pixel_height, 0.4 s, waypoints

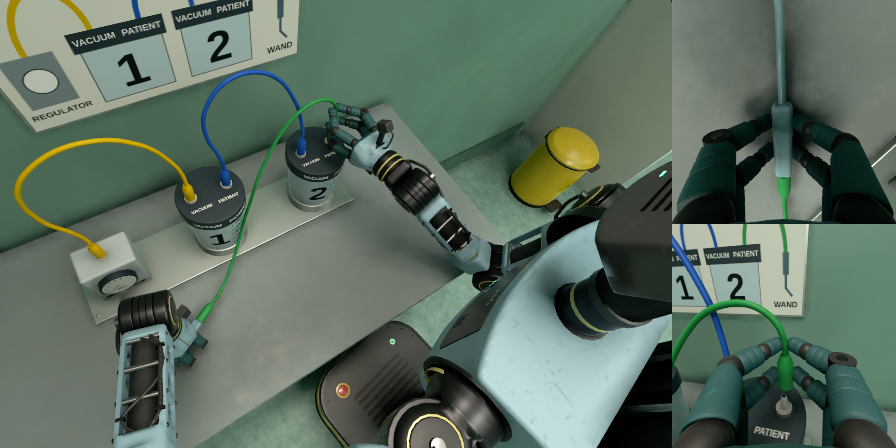R 76 571 545, -68 0 74, 74 0 68, 2, tips 18 -8 131, 19 10 131, -19 14 131, -19 -11 130. L -201 815 145, 0 100 0, -87 0 49, 12, tips 18 12 129, 19 -16 130, -19 -15 130, -19 13 130. Base. Camera 831, 12 88 47, 99 -13 0

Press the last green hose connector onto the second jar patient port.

R334118256498500500498t500542462i500449439m500448441r500549441 L180343015500500500488t500462470i500551446m500551444r500450445 B500500500
